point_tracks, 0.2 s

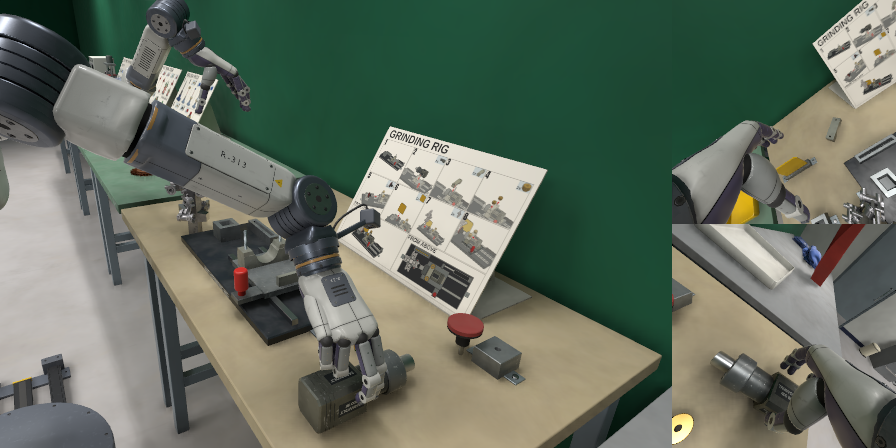R 16 193 602, -4 92 39, 54 35 -77, 67, tips 15 7 125, 23 90 126, 6 89 125, -10 40 66, -21 39 59. L -268 -277 1094, -4 92 38, -83 19 -53, 96, tips 15 12 123, 21 -106 124, 4 -106 125, -13 -107 122, -28 -104 102. Base. Camera 466, 4 -92 -38
0: (352.6, 290.9, 0.555)
1: (329.8, 351.5, 0.635)
2: (367.1, 390.8, 0.568)
3: (0.015, 0.007, 0.125)
4: (0.023, 0.090, 0.126)
5: (0.006, 0.089, 0.125)
6: (-0.010, 0.040, 0.066)
7: (-0.021, 0.039, 0.059)
10: (219.4, 52.9, 1.048)
11: (198.4, 107.9, 1.063)
12: (245.2, 105.3, 1.124)
13: (0.015, 0.012, 0.123)
14: (0.021, -0.106, 0.124)
15: (0.004, -0.106, 0.125)
16: (-0.013, -0.107, 0.122)
17: (-0.028, -0.104, 0.102)
base: (0.000, 0.000, 0.000)

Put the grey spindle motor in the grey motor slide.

0: (352.0, 300.1, 0.560)
1: (330.8, 360.5, 0.637)
2: (364.9, 397.2, 0.576)
3: (0.015, 0.010, 0.125)
4: (0.023, 0.086, 0.126)
5: (0.006, 0.084, 0.125)
6: (-0.011, 0.040, 0.066)
10: (219.4, 52.9, 1.048)
11: (198.4, 107.9, 1.063)
12: (245.1, 105.4, 1.124)
